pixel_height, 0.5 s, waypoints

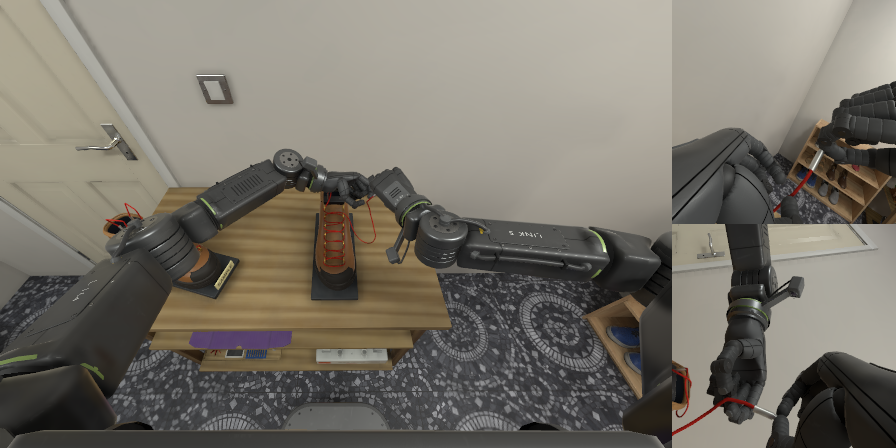R 100 369 410, 8 60 80, -67 -56 49, 0, tips 14 31 91, 16 43 92, 6 37 56, -9 35 50, -18 34 46. L 75 416 411, 66 42 -62, -69 0 -72, 6, tips 14 -26 90, 15 -53 91, 5 -37 62, -9 -34 55, -18 -33 49. Base. Head 0 50. Camera 718, 0 77 64, 100 0 0

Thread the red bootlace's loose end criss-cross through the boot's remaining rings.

R380187350t500503499i501496497m500500500r500500500l500500500 L368204297500499500501t500500500i500500500m500500500r500500499l500500500 B500500500 E500500
